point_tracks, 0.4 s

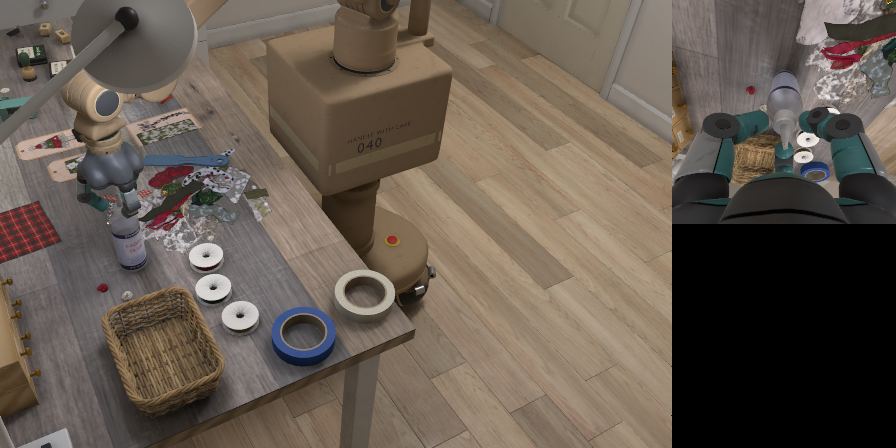R -390 -43 1209, -3 74 67, 97 -14 20, 37, tips 0 -29 118, 25 14 118, -25 14 118. Camera 965, 3 -73 -68
0: (104.2, 144.5, 1.128)
1: (100.9, 201.3, 1.203)
2: (133.7, 197.2, 1.214)
3: (0.000, -0.029, 0.118)
4: (0.025, 0.014, 0.118)
5: (-0.025, 0.014, 0.118)

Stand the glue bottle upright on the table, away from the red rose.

0: (105.6, 149.9, 1.136)
1: (100.8, 206.1, 1.211)
2: (136.2, 201.6, 1.223)
3: (0.000, -0.031, 0.120)
4: (0.028, 0.016, 0.119)
5: (-0.027, 0.016, 0.119)
